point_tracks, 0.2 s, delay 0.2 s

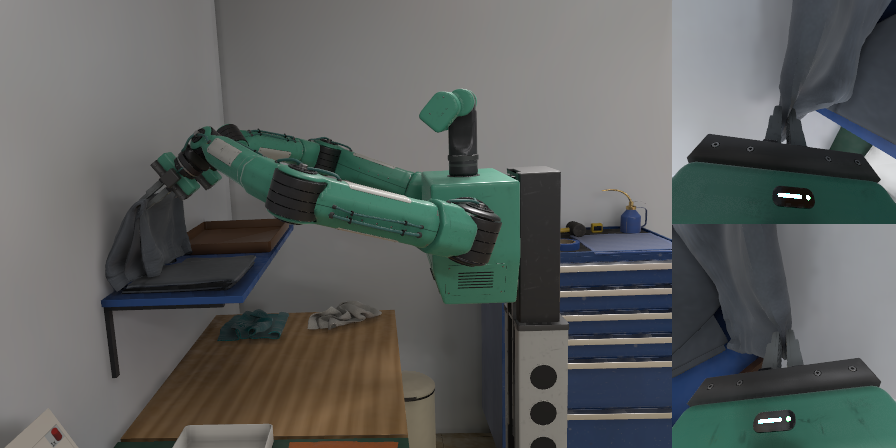R -437 -89 1664, -76 63 16, -64 -76 -9, 8. L -454 -54 1473, -77 62 17, 64 76 10, 8. Base. Camera 753, -5 -98 -18
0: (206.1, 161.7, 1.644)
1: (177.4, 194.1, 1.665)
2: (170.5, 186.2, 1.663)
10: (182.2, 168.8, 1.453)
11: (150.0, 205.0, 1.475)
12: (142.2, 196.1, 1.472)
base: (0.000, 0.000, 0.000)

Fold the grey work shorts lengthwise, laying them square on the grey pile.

0: (213.2, 166.6, 1.646)
1: (183.3, 197.8, 1.666)
2: (177.2, 190.5, 1.664)
10: (190.4, 174.7, 1.454)
11: (156.4, 209.0, 1.475)
12: (149.9, 201.1, 1.473)
